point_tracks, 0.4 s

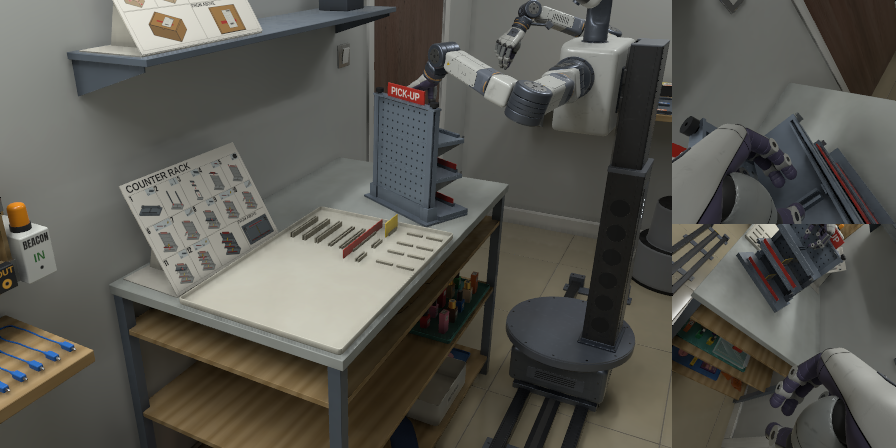R 658 -616 2496, -14 85 51, -67 30 -68, 13, tips 15 32 124, 23 61 125, 6 61 125, -10 40 66, -22 39 59. L 271 -340 1997, 2 92 40, 51 33 -79, 23, tips 15 -28 124, 24 -65 125, 6 -66 125, -10 -40 66, -22 -39 59. Base. Camera 791, -2 -92 -40
0: (513.7, 33.0, 2.435)
1: (507.1, 63.4, 2.508)
2: (502.9, 64.5, 2.485)
3: (0.015, 0.032, 0.124)
4: (0.023, 0.061, 0.125)
5: (0.006, 0.061, 0.125)
6: (-0.010, 0.040, 0.066)
7: (-0.022, 0.039, 0.059)
10: (423.8, 74.2, 1.949)
11: (426.9, 114.7, 1.980)
12: (418.4, 111.9, 2.014)
13: (0.015, -0.028, 0.124)
14: (0.024, -0.065, 0.125)
15: (0.006, -0.066, 0.125)
16: (-0.010, -0.040, 0.066)
17: (-0.022, -0.039, 0.059)
base: (0.000, 0.000, 0.000)

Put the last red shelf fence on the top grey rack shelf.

0: (513.7, 33.0, 2.435)
1: (507.2, 63.4, 2.508)
2: (502.9, 64.5, 2.485)
3: (0.015, 0.033, 0.124)
5: (0.007, 0.061, 0.125)
6: (-0.010, 0.040, 0.065)
7: (-0.021, 0.038, 0.059)
10: (437.1, 66.7, 1.926)
11: (438.2, 107.3, 1.964)
12: (432.2, 105.4, 1.986)
13: (0.015, -0.039, 0.122)
14: (0.023, -0.059, 0.124)
15: (0.006, -0.058, 0.123)
16: (-0.010, -0.040, 0.065)
17: (-0.021, -0.039, 0.059)
